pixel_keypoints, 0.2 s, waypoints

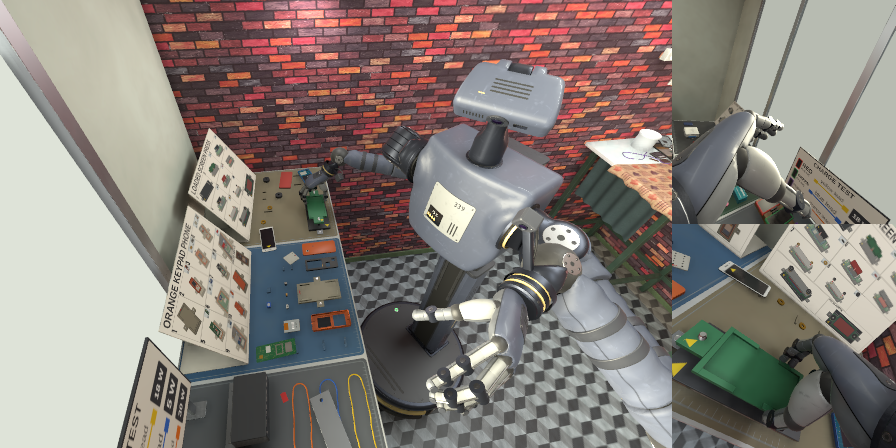R -90 -104 1355, -2 72 70, -99 9 -13, 68, tips 15 4 125, 23 87 125, 6 87 125, -10 43 56, -22 42 51. L 118 155 402, -93 31 22, 7 -43 90, 96, tips 15 12 123, 21 -106 124, 4 -106 125, -13 -107 122, -28 -104 102. Base. Camera 1805, 1 -69 -72

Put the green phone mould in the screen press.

R477429501487462500470464502t502530497i499486499m500486498r500499501l501499501 L691647499 B500500501
